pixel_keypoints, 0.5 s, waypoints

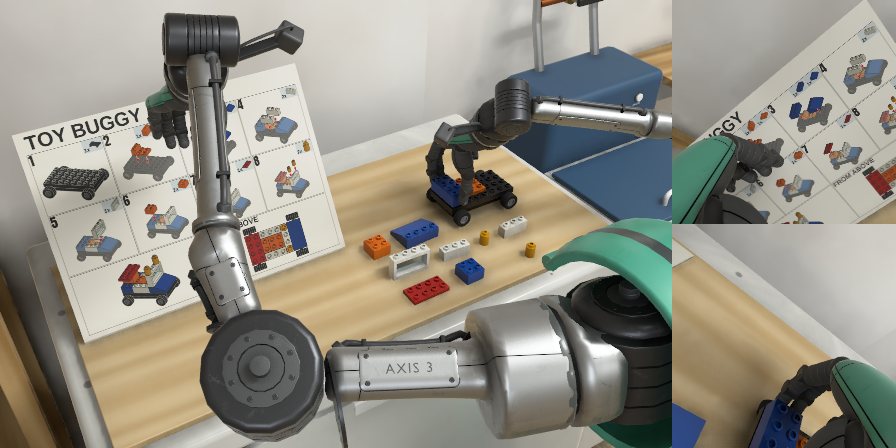R 192 -63 1209, 2 79 61, -46 -54 71, 57, tips 15 11 124, 24 83 125, 7 84 125, -10 43 56, -22 42 51. L -159 -82 893, 3 79 61, 47 53 -71, 96, tips 15 12 123, 21 -106 124, 4 -106 125, -13 -107 122, -28 -104 102. Base. Camera 759, -3 -79 -61

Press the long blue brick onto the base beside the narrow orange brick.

R619355503623462508603433499t504537491i498481497m499482495r500500500l500500500 L356266500 B500500500
